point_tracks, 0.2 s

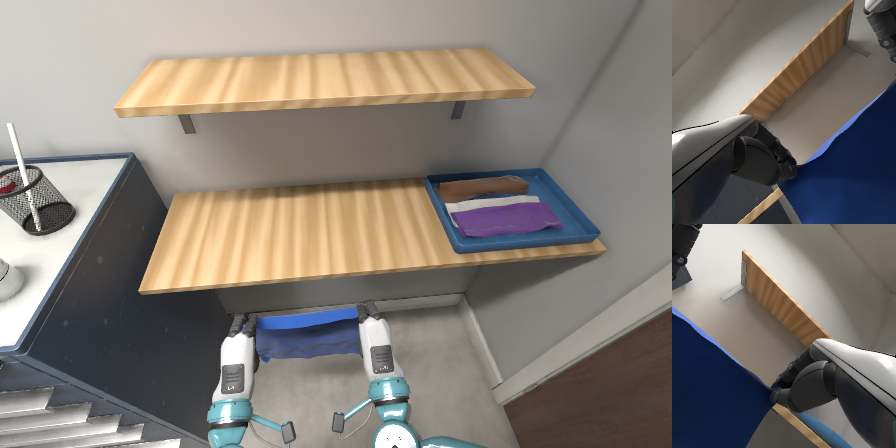R 53 167 593, -9 -30 95, -5 -95 -30, 0, tips 15 39 125, 21 49 125, 7 46 125. L -159 187 574, -9 -30 95, 5 95 30, 0, tips 14 -40 125, 20 -50 126, 5 -47 126. Base. Camera 562, 0 -67 -74
0: (375.8, 351.9, 0.479)
1: (362.5, 313.2, 0.596)
2: (362.2, 304.3, 0.590)
3: (0.015, 0.039, 0.125)
4: (0.021, 0.049, 0.125)
5: (0.007, 0.046, 0.125)
10: (236.4, 370.2, 0.460)
11: (251.3, 326.5, 0.577)
12: (249.9, 317.4, 0.571)
13: (0.014, -0.040, 0.125)
14: (0.020, -0.050, 0.126)
15: (0.005, -0.047, 0.126)
base: (0.000, 0.000, 0.000)

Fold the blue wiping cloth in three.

0: (375.8, 351.9, 0.479)
1: (362.5, 313.2, 0.596)
2: (362.3, 304.3, 0.590)
3: (0.018, 0.064, 0.114)
4: (0.019, 0.032, 0.117)
5: (0.005, 0.038, 0.120)
10: (236.4, 370.2, 0.460)
11: (251.2, 326.5, 0.577)
12: (249.8, 317.4, 0.571)
13: (0.017, -0.066, 0.114)
14: (0.019, -0.034, 0.118)
15: (0.005, -0.039, 0.121)
